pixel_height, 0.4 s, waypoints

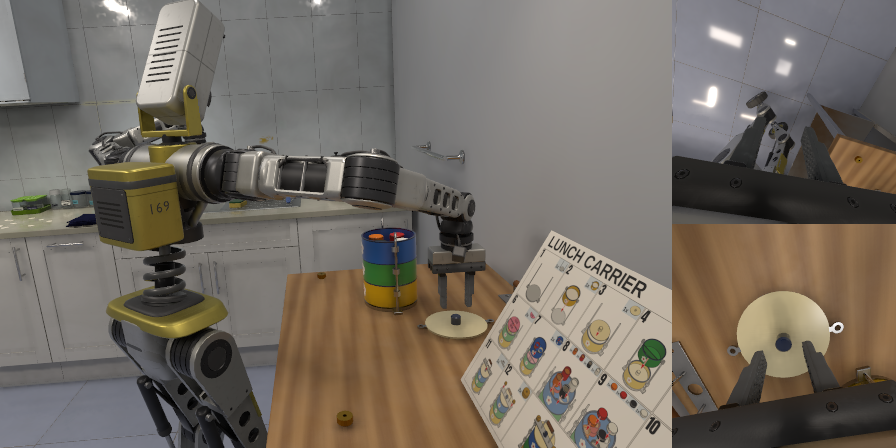R 234 421 960, -1 100 0, -100 -1 -5, 43. L -429 202 1457, 0 100 1, 99 0 16, 43. Base. Camera 481, -1 24 97, 100 6 0

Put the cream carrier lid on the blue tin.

R455313029500500499500 L200182279 B500500500
